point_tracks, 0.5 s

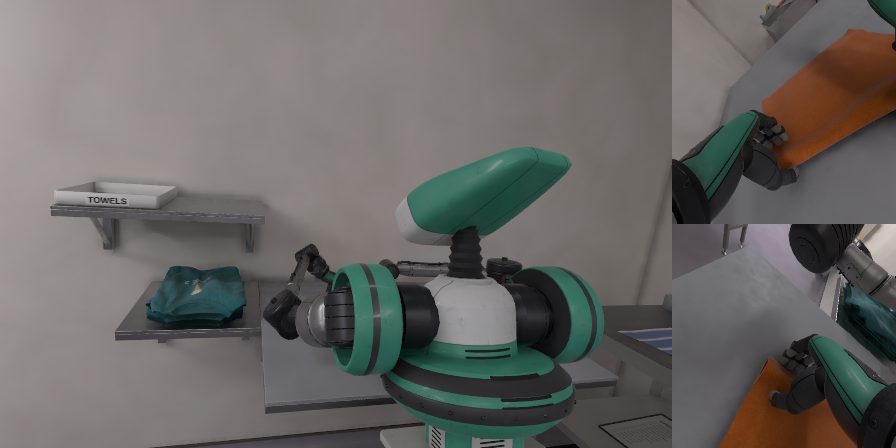R 57 332 1052, 3 98 20, -98 7 -21, 44, tips 15 17 124, 21 76 126, 4 76 126, -13 77 122, -28 79 109. L 14 286 1259, 3 98 22, -98 7 -21, 44, tips 15 -18 124, 21 -76 125, 4 -76 125, -13 -77 122, -27 -79 109. Base. Camera 1354, 9 -98 -19
0: (354.1, 299.1, 1.028)
1: (365.4, 336.8, 1.059)
2: (344.0, 339.8, 1.045)
3: (0.015, 0.017, 0.124)
4: (0.021, 0.076, 0.126)
5: (0.004, 0.076, 0.126)
6: (-0.013, 0.077, 0.122)
7: (-0.028, 0.079, 0.109)
10: (338.2, 273.2, 1.233)
11: (330.1, 307.3, 1.252)
12: (348.0, 305.1, 1.266)
13: (0.015, -0.018, 0.124)
14: (0.021, -0.076, 0.125)
15: (0.004, -0.076, 0.125)
16: (-0.013, -0.077, 0.122)
17: (-0.027, -0.079, 0.109)
base: (0.000, 0.000, 0.000)

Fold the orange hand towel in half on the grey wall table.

0: (354.0, 299.7, 1.028)
1: (365.1, 337.3, 1.059)
2: (344.2, 340.3, 1.046)
3: (0.015, 0.019, 0.124)
4: (0.021, 0.075, 0.125)
5: (0.004, 0.074, 0.125)
6: (-0.013, 0.075, 0.122)
7: (-0.028, 0.077, 0.109)
10: (338.3, 274.2, 1.234)
11: (330.3, 308.2, 1.253)
12: (347.9, 306.1, 1.266)
13: (0.015, -0.019, 0.124)
14: (0.021, -0.074, 0.125)
15: (0.004, -0.074, 0.125)
16: (-0.013, -0.075, 0.122)
17: (-0.027, -0.077, 0.109)
